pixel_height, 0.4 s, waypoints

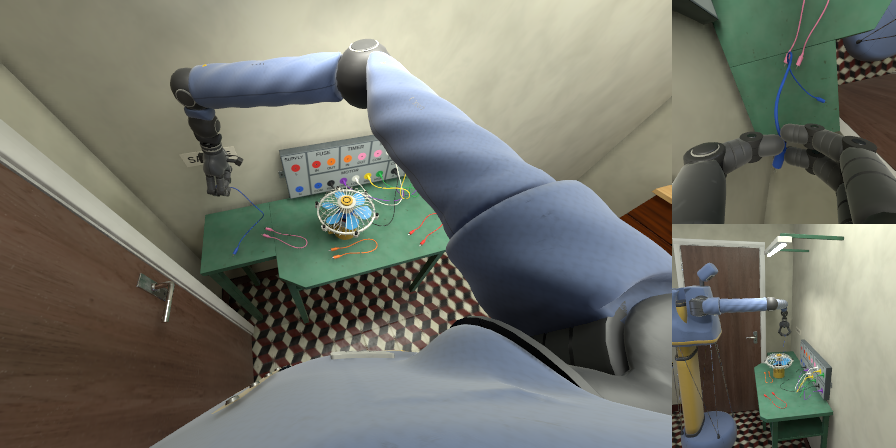R -417 594 611, -17 99 1, -2 0 -100, 0, tips 0 -11 158, 15 5 159, -15 11 161. Base. Head -12 53. Camera 854, 0 80 60, 100 0 0

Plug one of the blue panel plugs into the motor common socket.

R211162366506574516500t500511493i500493496m500488493 B500500500
